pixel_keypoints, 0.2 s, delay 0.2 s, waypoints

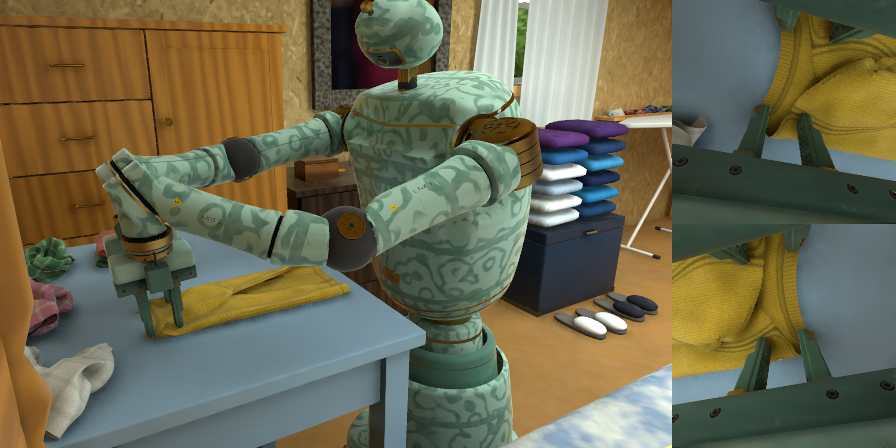R -306 127 841, 11 96 26, -86 23 -46, 32. L -263 151 762, 2 92 39, 86 -22 46, 32. Base. Camera 1204, -1 -95 -30

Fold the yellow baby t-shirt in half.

R305514504336609502305622502 L315546503347641504310659502 B500500500
